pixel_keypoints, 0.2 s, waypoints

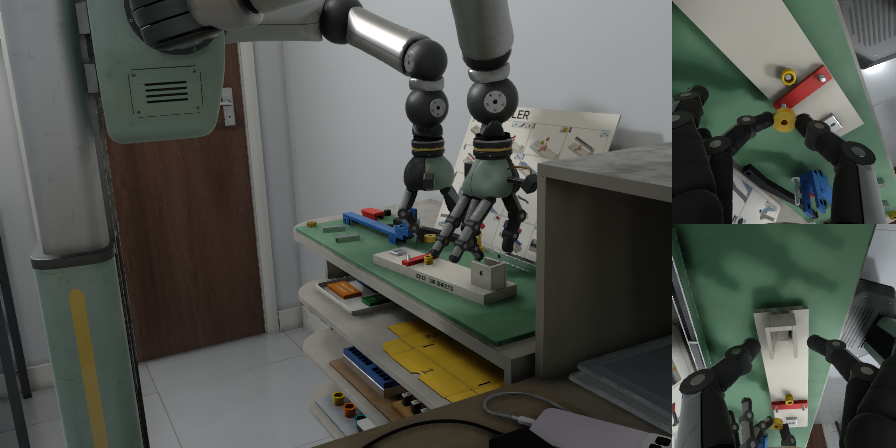R 252 37 1083, 6 97 25, -84 19 -51, 46, tips 0 -33 145, 23 102 129, 0 31 146, -23 101 130. L 176 17 1257, 6 97 25, -98 1 21, 19, tips 0 19 144, 23 -78 145, 0 -17 146, -23 -84 143. Base. Camera 1203, -6 -97 -25

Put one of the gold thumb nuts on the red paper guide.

R654423500670525501639539499t500500500i500500500m500500500r500502499 L591419501586514499599514502t500492497i500500500m500512495r500495496 B500500500
